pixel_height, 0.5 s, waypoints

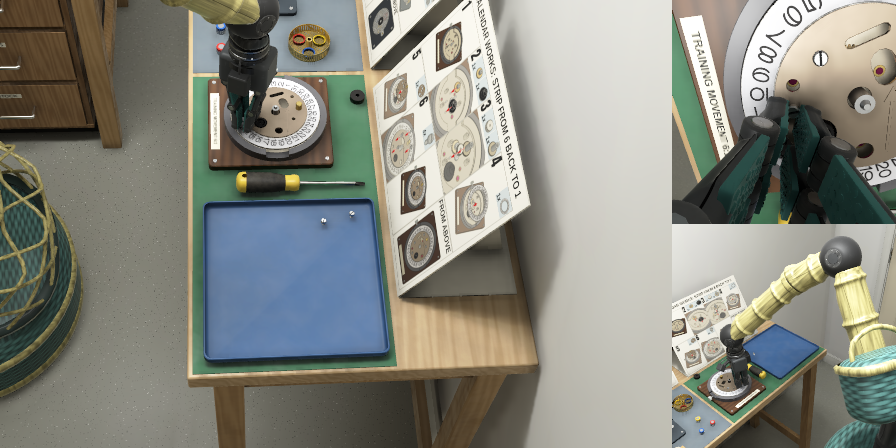R -59 1340 1041, -3 100 -7, 94 0 -33, 8. Camera 1396, 6 85 53, 100 -7 0

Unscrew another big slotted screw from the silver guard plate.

R255112054501385501492
